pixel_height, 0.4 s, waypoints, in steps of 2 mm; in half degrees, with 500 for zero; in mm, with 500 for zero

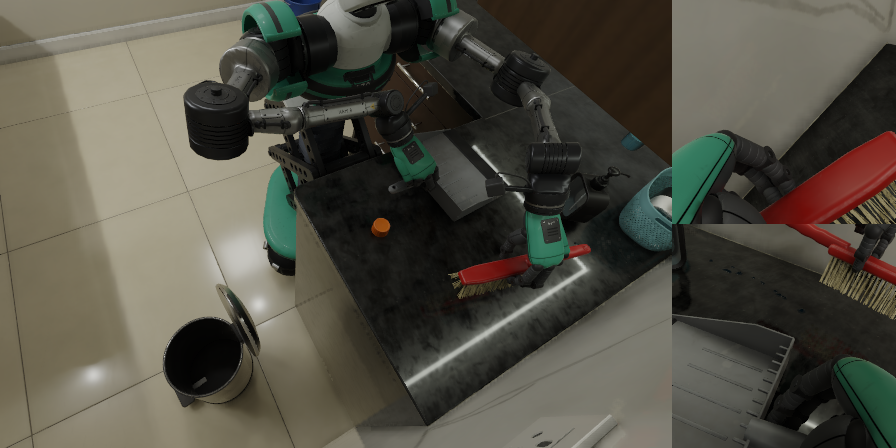R 279 650 521, 33 92 21, 53 0 -85, 16, tips 16 31 124, 23 62 125, 7 62 125, -10 42 56, -22 41 51. L 401 586 265, 0 100 0, -26 0 97, 30, tips 15 -23 124, 24 -68 125, 6 -68 125, -10 -43 56, -22 -42 51. Camera 1573, 9 86 50, 99 -11 0

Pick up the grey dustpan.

R411176484509498486485t503526490i498485495m499486494r500502499l500501499 L510266494500500500485t502471491i498515496m499515495r500500500l501501501
